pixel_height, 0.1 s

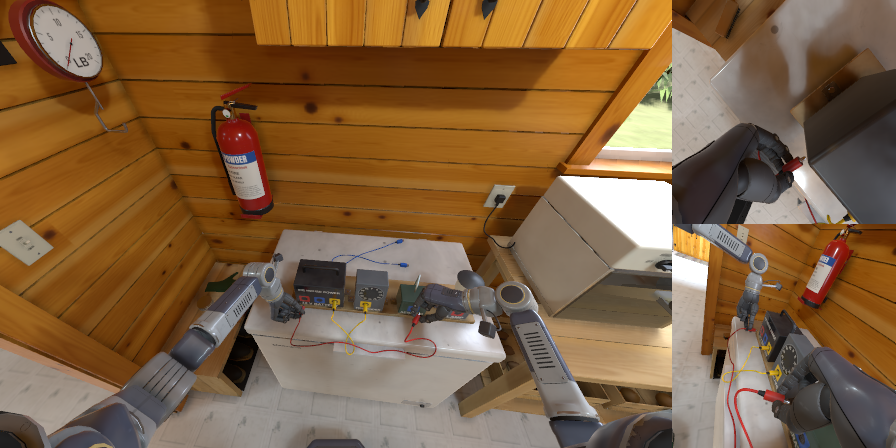R 235 635 313, -34 94 -7, -74 -22 64, 1, tips 15 36 124, 16 59 126, 7 45 63, -10 43 56, -22 42 51. L -120 757 388, 78 62 -11, 61 -79 -7, 6, tips 15 -43 123, 24 -66 125, 7 -63 125, -10 -43 56, -22 -42 51. Base. Head 0 42. Camera 828, 0 67 74, 100 0 0

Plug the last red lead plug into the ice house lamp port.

R418315192500500500499t501508498i501491497m500500500r500500500l500500500 L300311070500500500494t502484493i499510497m499508497r500500500l500500500 B500500500 E500500
